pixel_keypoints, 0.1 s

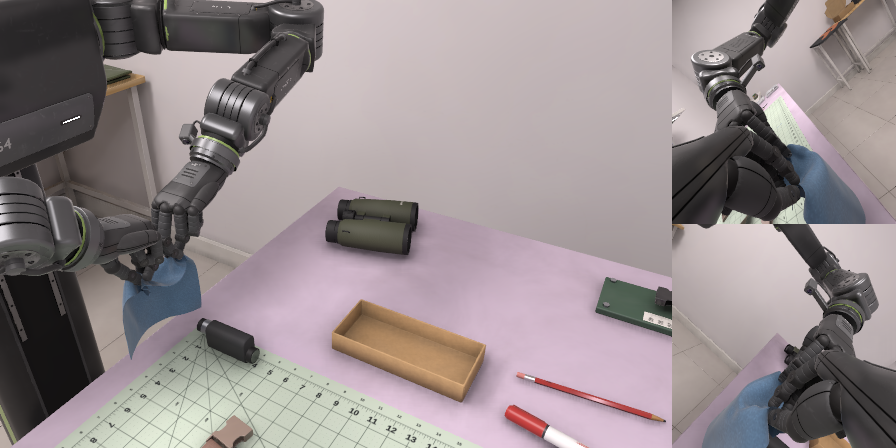R -238 62 689, 12 72 69, 47 -65 60, 0, tips 14 35 104, 20 46 105, 5 43 103, -8 36 47, -19 35 43. L -207 33 734, -12 94 33, 47 -24 85, 0, tips 14 -35 103, 20 -46 105, 5 -42 103, -9 -37 47, -19 -35 42. Base. Camera 560, 0 -85 -52

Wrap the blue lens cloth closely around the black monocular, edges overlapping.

R266466499299586497312564501t501511496i499494498m500498499r500500500l500500500 L343403499347533502335541496t500490496i499506498m500502499r500501501l500500500 B500500500
